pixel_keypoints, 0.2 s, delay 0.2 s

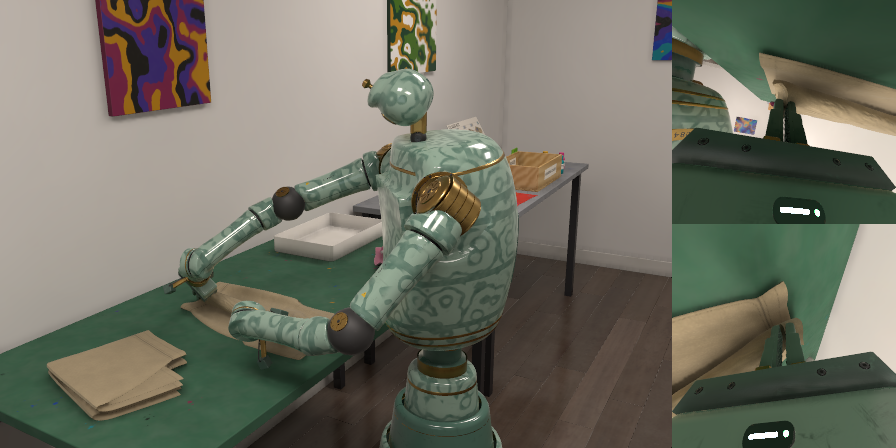R -397 200 1961, -16 46 87, -71 -67 22, 7. L -99 272 1688, 47 27 84, -85 -11 51, 4. Base. Camera 764, -3 -96 -27

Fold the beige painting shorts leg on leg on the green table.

R362580498364612496356600497 L430662493453672492459674494 B500500500
